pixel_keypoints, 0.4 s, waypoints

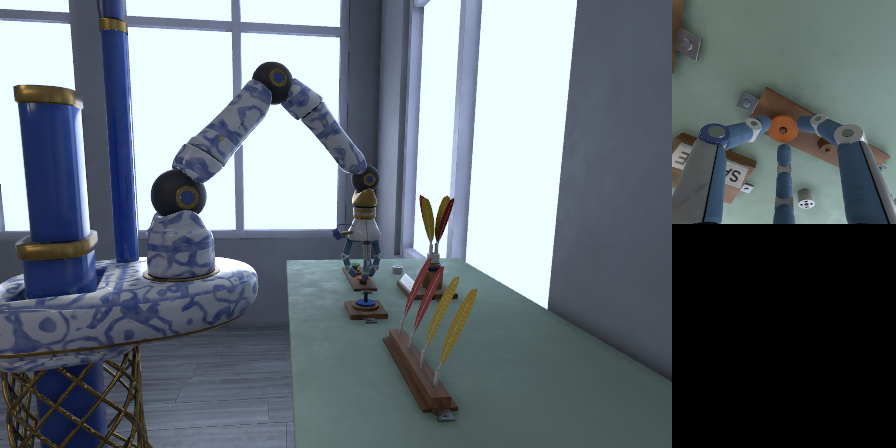R 72 131 1151, -1 99 16, -12 -16 98, 36, tips 0 -26 146, 22 13 146, -22 13 146. Base. Camera 345, 2 -99 -16

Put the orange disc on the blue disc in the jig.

R527506500528575503524567496t500503500i497497500m505496500
